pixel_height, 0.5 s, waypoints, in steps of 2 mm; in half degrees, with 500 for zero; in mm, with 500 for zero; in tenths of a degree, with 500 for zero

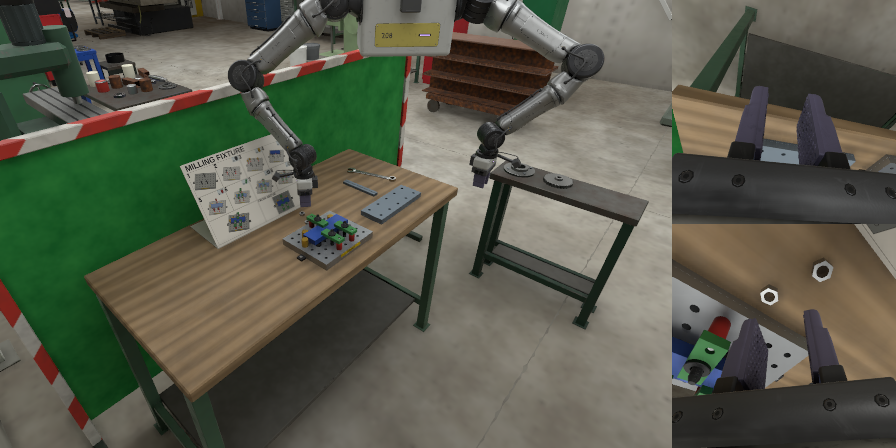R -117 768 1267, 0 100 -1, -10 1 99, 34. L 513 699 1276, 0 100 0, -60 0 -80, 28. Base. Camera 1739, 0 57 82, 100 1 0

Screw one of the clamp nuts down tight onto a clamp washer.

R301200474501416500500 B500500500
